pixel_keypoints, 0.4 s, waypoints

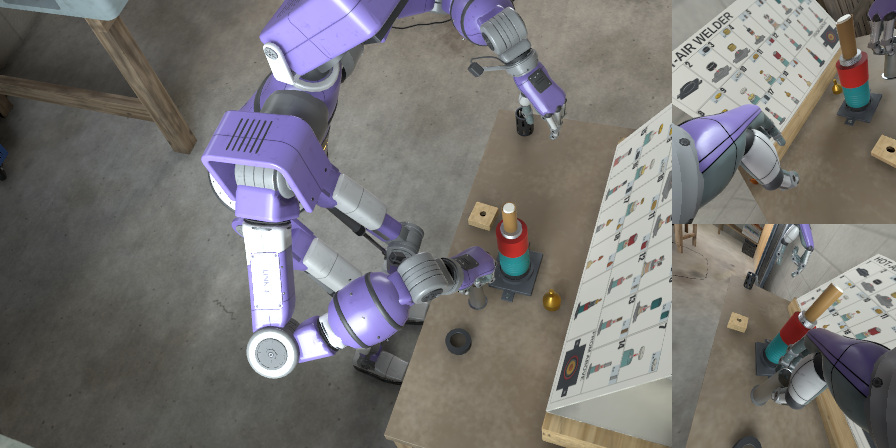R 267 112 1562, 26 50 83, 75 -64 15, 22, tips 15 26 124, 25 63 125, 7 63 125, -10 41 58. L 417 -197 1637, 24 51 83, -61 -58 54, 29, tips 15 -16 124, 15 -77 125, 6 -44 74, -10 -41 66. Base. Camera 1527, -23 -52 -82

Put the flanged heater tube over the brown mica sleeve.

R624495441627551445638537444t503528490i497486495m499486494r500501498 L701297500695346499711362501t500500500i500500500m500500500r500500500 B500500500
